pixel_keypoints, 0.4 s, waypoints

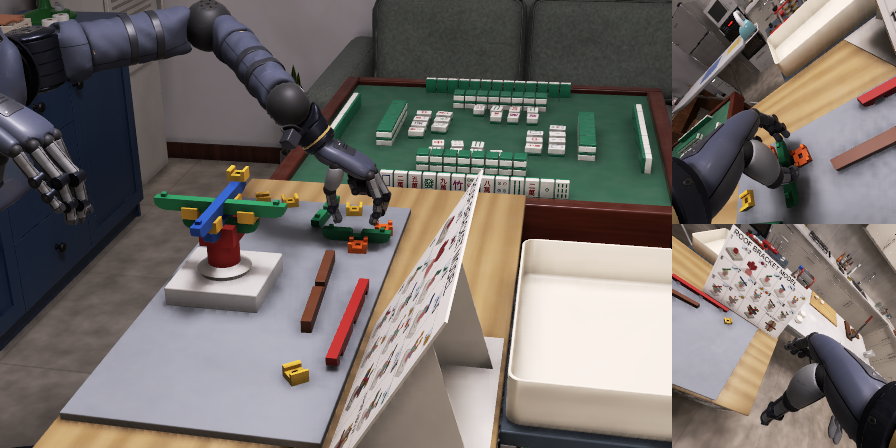R -336 -24 1085, 2 91 41, 96 9 -26, 96, tips 15 -12 123, 21 106 124, 4 106 125, -13 107 122, -28 104 102. L 34 -14 1657, 6 91 40, -99 0 14, 46, tips 15 -16 124, 24 -77 126, 7 -77 125, -10 -40 66, -22 -39 59. Camera 743, -2 -91 -41

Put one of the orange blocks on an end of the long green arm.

R184311500 L516400504502498504537499504t500500500r500500500l500500500
